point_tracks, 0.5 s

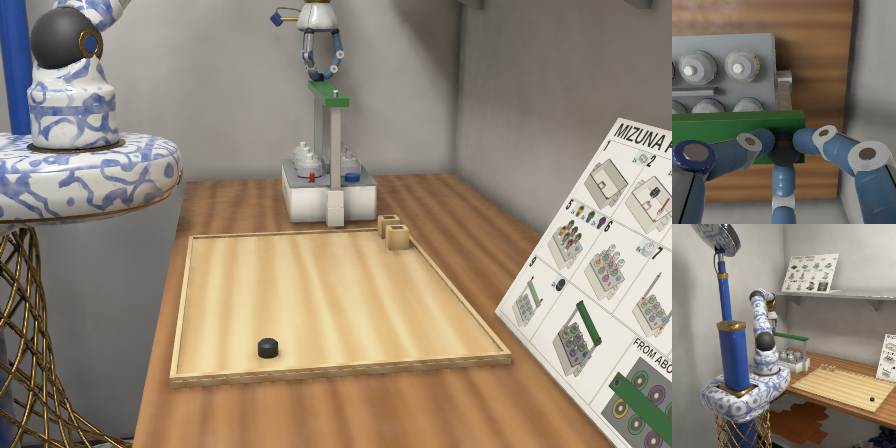R -40 -335 1615, 0 96 28, 41 -26 87, 19, tips 0 -17 146, 15 8 146, -16 9 146. Base. Camera 394, 0 -96 -28
0: (316.6, 15.8, 1.581)
1: (313.2, 72.7, 1.598)
2: (320.8, 71.4, 1.632)
3: (0.000, -0.017, 0.146)
4: (0.015, 0.008, 0.146)
5: (-0.016, 0.009, 0.146)
base: (0.000, 0.000, 0.000)

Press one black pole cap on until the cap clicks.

0: (316.7, 16.9, 1.581)
1: (314.7, 73.5, 1.604)
2: (319.5, 72.7, 1.626)
3: (0.000, -0.016, 0.146)
4: (0.014, 0.007, 0.146)
5: (-0.015, 0.009, 0.146)
